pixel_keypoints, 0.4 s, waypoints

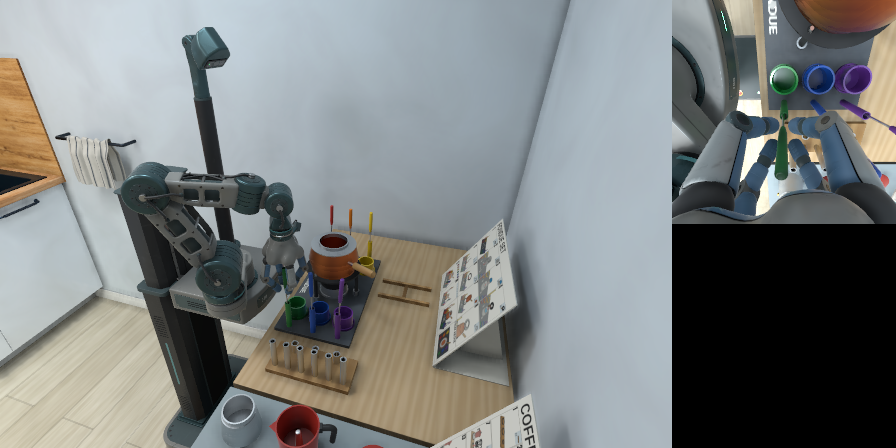R -141 168 1017, 0 87 50, 45 44 -77, 24, tips 0 -22 157, 21 0 157, 0 22 158, -22 0 157. Base. Camera 1671, 0 -87 -49

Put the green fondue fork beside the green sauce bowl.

R445520484445567488452583481t500500500i501500500m500500500r500500500 B500500500
